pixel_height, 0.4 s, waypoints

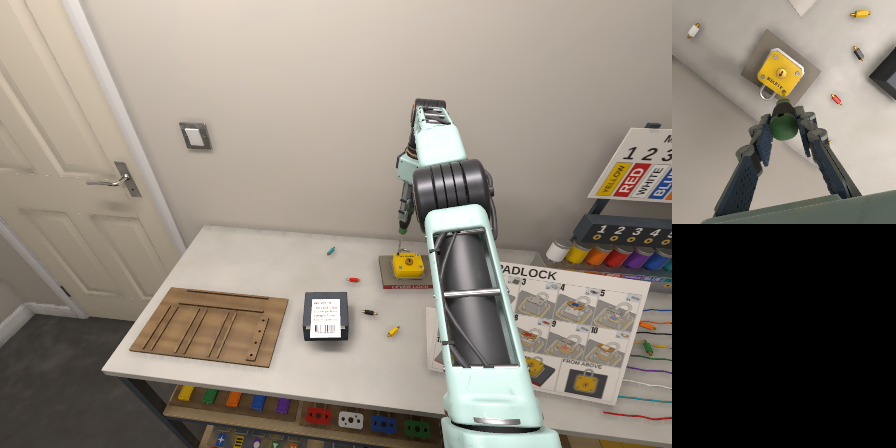R 204 525 700, -1 100 4, -63 3 -78, 31. Base. Camera 774, 0 63 77, 100 0 0

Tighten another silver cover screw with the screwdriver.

R407203271500481498469 B500500500
